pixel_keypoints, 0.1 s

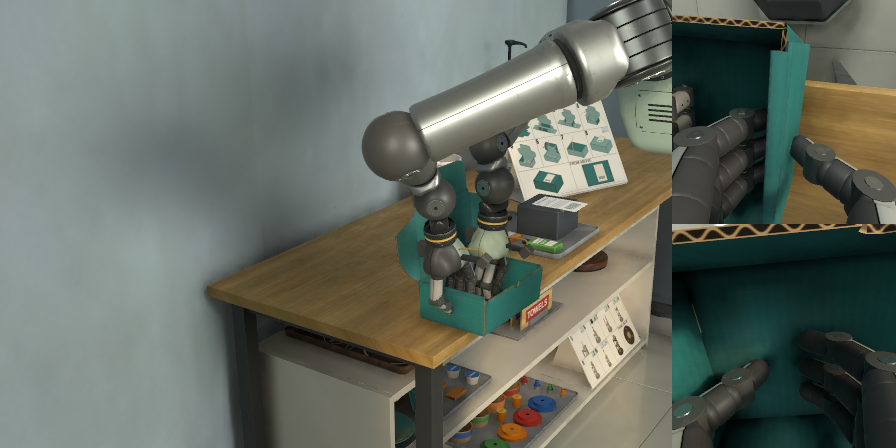R 313 142 1742, 1 94 34, -66 26 -71, 22, tips 0 -21 144, 23 20 145, 0 19 146, -23 19 145. L 223 154 1630, 20 85 48, -62 49 -61, 7, tips 0 13 143, 23 -11 145, 0 -12 145, -23 -12 145. Base. Camera 1473, -4 -95 -32

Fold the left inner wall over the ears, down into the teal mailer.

R654526502655602501646610504t500503500i500501501m500500501r500499500 L603542498611621502617613499t500485493i500506498m500507497r500506498 B500500500
